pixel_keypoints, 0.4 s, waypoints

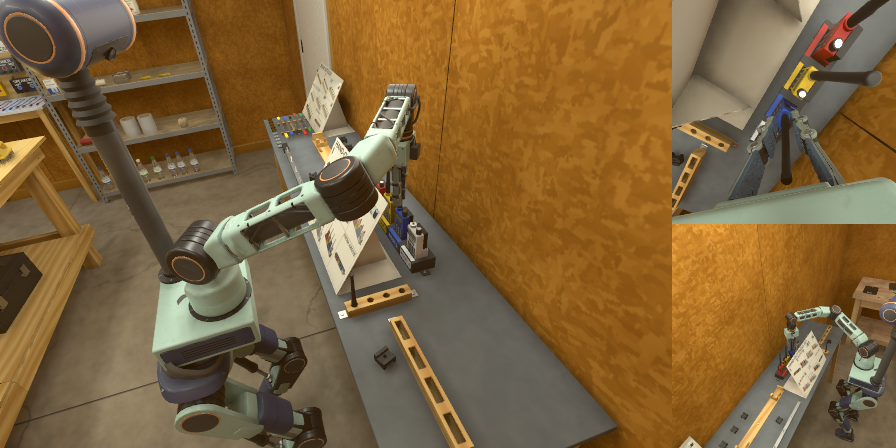R 183 -82 1015, 9 79 61, 43 -58 69, 26. Base. Camera 1590, -9 -79 -61

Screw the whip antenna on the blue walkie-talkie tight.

R563401501567462501558451502 B500500500
